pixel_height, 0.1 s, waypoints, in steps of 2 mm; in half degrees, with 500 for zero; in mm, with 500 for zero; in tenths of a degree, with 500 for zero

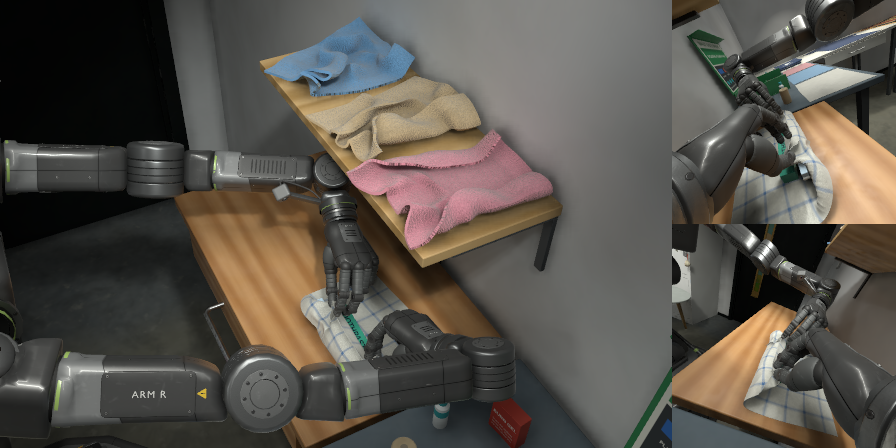R 57 935 708, -45 87 18, -39 -37 84, 0, tips 17 40 125, 24 52 125, 8 49 127, -10 43 56, -22 42 51. L -3 936 818, -13 87 -48, -44 38 81, 21, tips 15 -30 124, 24 -65 125, 6 -65 125, -10 -40 64, -21 -40 57. Base. Camera 1771, 0 68 73, 100 1 0

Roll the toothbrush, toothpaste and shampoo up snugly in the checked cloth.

R376356418500500499500t501523490i498491497m497487493r500500500l501499501 L337303418501499500503t500502500i500499500m500500500r500500501l500500502 B500500500
